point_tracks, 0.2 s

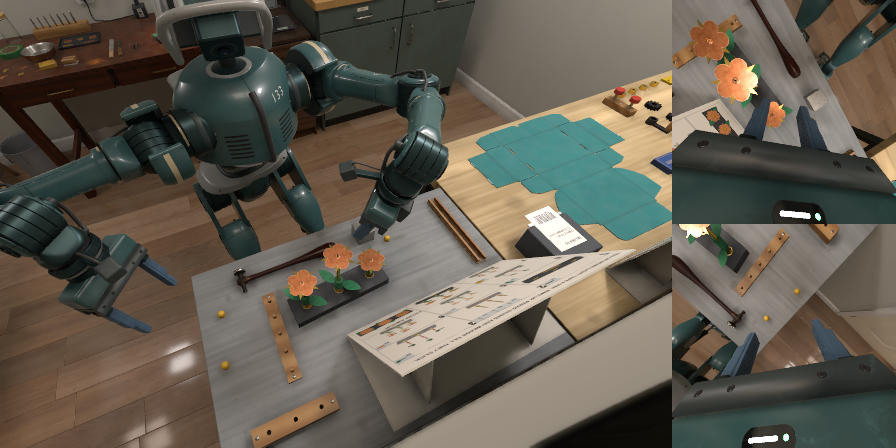R -303 132 541, 37 62 69, -20 78 -59, 74. L 55 1 634, -32 45 83, 37 -75 55, 38. Base. Camera 694, -2 -61 -79
0: (90.3, 263.6, 0.458)
1: (168.5, 276.8, 0.569)
2: (138.8, 328.9, 0.513)
10: (391.0, 190.7, 0.535)
11: (367.3, 212.5, 0.650)
12: (357.8, 234.7, 0.618)
base: (0.000, 0.000, 0.000)

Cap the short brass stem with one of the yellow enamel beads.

0: (90.3, 263.6, 0.457)
1: (168.5, 276.8, 0.569)
2: (138.8, 328.9, 0.513)
10: (407.7, 196.4, 0.576)
11: (387.8, 210.7, 0.697)
12: (372.4, 228.4, 0.671)
